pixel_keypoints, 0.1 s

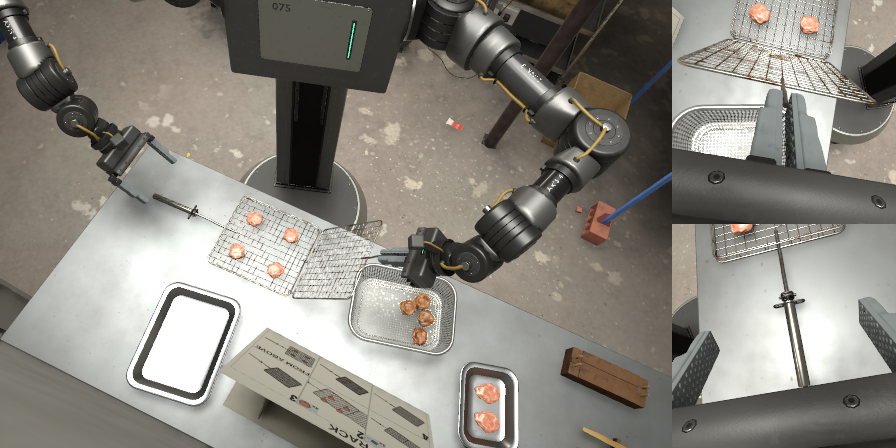R -420 -107 1119, 57 57 58, -38 82 -43, 110. L 104 68 988, -71 4 71, 38 -82 43, 5. Base. Camera 1137, 11 -42 -90

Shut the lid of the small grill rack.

R279380500 L578524474532515477526534474 B500500500
